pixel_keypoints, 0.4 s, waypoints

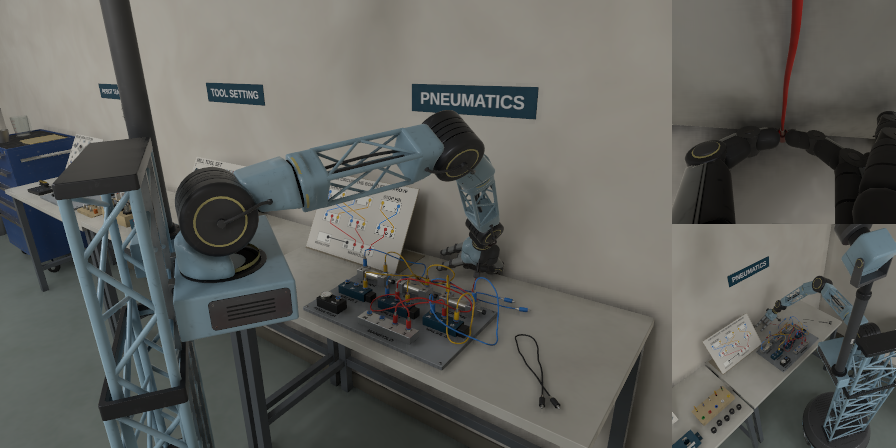R 475 150 1674, 17 52 84, -93 -19 31, 5, tips 0 -17 158, 30 120 161, 0 12 161, -30 120 161. Camera 795, -6 -93 -37

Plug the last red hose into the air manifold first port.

R643522491642549492638548490t500507496i500489508m500489494r500492506
